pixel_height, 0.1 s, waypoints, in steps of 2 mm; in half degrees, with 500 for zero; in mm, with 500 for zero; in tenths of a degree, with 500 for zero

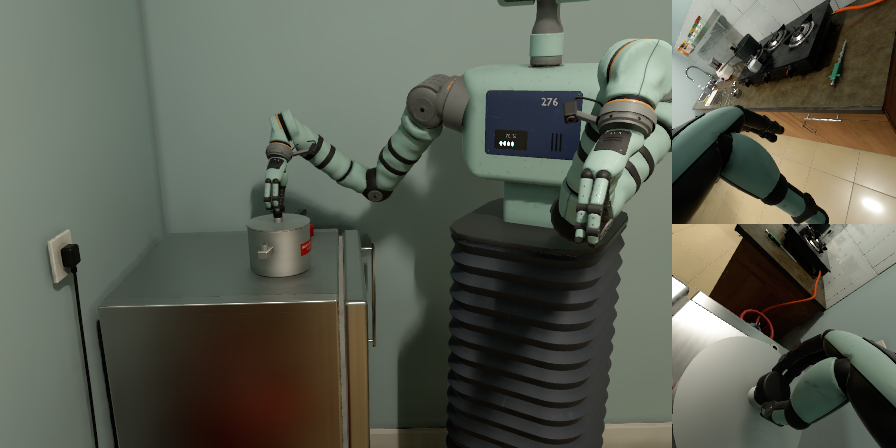R -150 342 1383, -1 100 0, -31 0 -95, 27, tips 10 19 104, 20 58 105, 5 58 105. L 307 206 689, 0 100 0, 58 0 82, 81, tips 13 10 103, 18 -89 104, 3 -90 105. Base. Camera 1349, -1 27 96, 100 3 0

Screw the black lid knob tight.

R277209499500537500486t505525492i498489497m500488496 L593224572500500500500 B500500500
